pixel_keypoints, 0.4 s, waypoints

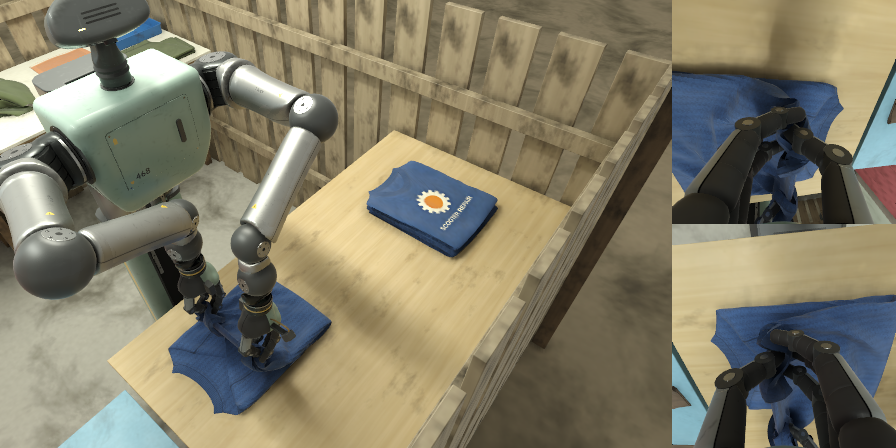R -315 200 1143, 1 69 72, 64 -56 53, 3, tips 0 -7 142, 23 -6 142, 0 13 147, -23 -1 146. L -173 284 1059, -8 78 62, -64 44 -63, 3, tips 0 7 143, 23 13 139, 0 -14 147, -23 -2 145. Base. Camera 1056, -2 -69 -72

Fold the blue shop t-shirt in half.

R353593501363639502368633499t500523485i500495497m500482493r500486492 L416651503414706502419699498t500476484i500501500m500519492r500514493 B500500500
